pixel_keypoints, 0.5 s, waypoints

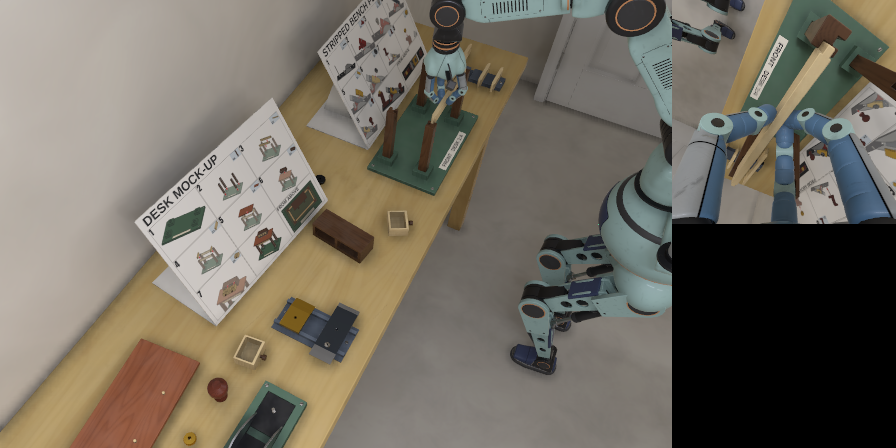R 255 -303 1427, 9 58 81, -88 -33 34, 6, tips 0 -17 147, 5 5 145, -7 5 145. Base. Camera 1167, 1 -59 -80

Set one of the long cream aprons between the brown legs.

R607253505608315505601312503t500509496i492493494m507494496 B500500500
